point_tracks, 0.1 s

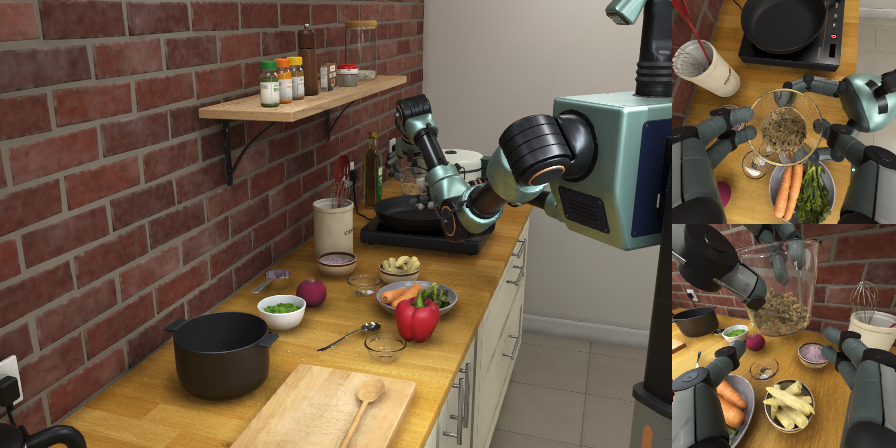R 216 -60 1848, -98 18 -3, -8 -29 95, 85, tips 0 -52 146, 12 51 147, -12 50 147. L 203 -126 1824, 8 61 79, 96 16 -22, 61, tips 0 40 140, 12 -39 138, -12 -37 138. Camera 1615, -2 -96 -29
0: (459.5, 192.6, 1.852)
1: (419.5, 205.7, 1.797)
2: (411.8, 195.5, 1.898)
3: (0.000, -0.052, 0.146)
4: (0.012, 0.051, 0.147)
5: (-0.012, 0.050, 0.147)
10: (412.1, 143.7, 1.729)
11: (427.0, 177.6, 1.815)
12: (396.6, 173.2, 1.833)
13: (0.000, 0.040, 0.140)
14: (0.012, -0.039, 0.138)
15: (-0.012, -0.037, 0.138)

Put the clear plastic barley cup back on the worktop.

0: (459.3, 192.7, 1.852)
1: (419.4, 205.8, 1.797)
2: (411.7, 195.6, 1.898)
5: (-0.012, 0.051, 0.147)
10: (399.4, 148.5, 1.728)
11: (412.2, 181.8, 1.815)
12: (387.3, 178.2, 1.830)
13: (0.000, 0.029, 0.137)
14: (0.012, -0.029, 0.136)
15: (-0.012, -0.031, 0.137)
